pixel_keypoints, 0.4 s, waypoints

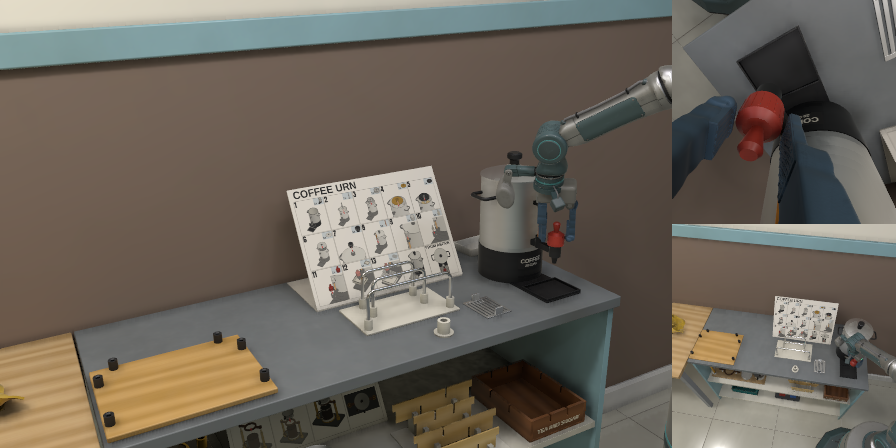R 503 25 1624, 12 83 55, -95 -6 30, 44. Base. Camera 1550, -4 -94 -33

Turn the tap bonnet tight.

R721453491718515503699520479 B500500500
